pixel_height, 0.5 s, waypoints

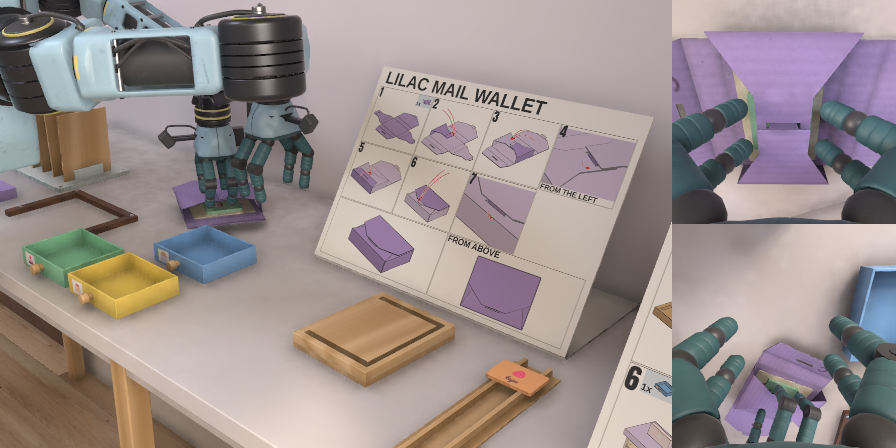R -96 435 1215, 0 100 0, -70 0 -72, 72, tips 19 -45 131, 19 44 131, -19 44 131, -19 -44 131. L -203 502 1332, 0 100 0, -29 0 96, 51, tips 19 33 117, 19 -34 119, -19 -34 118, -19 34 118. Base. Camera 521, 0 38 92, 100 0 0

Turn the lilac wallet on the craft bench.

R274183086500500500499t500500500i500500500m500500500r500500500 L217200014500500500491t500494495i500506493m500506493r500494493 B500500500
